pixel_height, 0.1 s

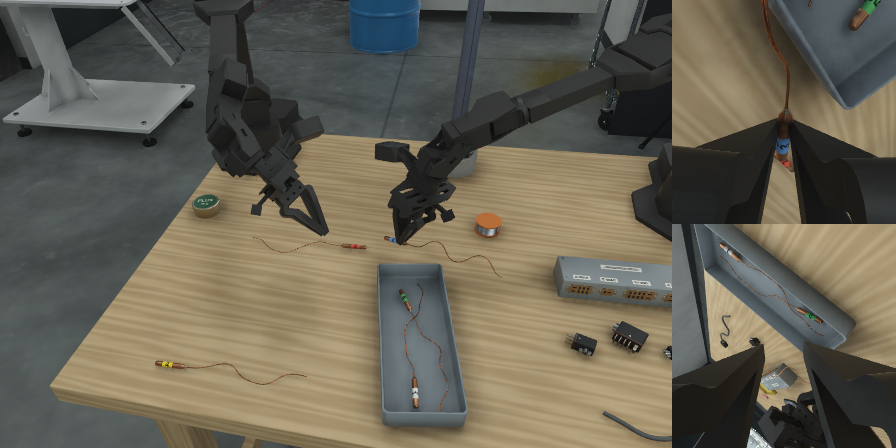R -41 479 593, 67 66 -34, -24 63 74, 23. L 91 568 668, -37 93 -4, -64 -29 -71, 7. Camera 629, -2 62 78, 100 4 0

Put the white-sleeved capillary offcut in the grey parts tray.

R320226149500500500500 L404230080514486493497
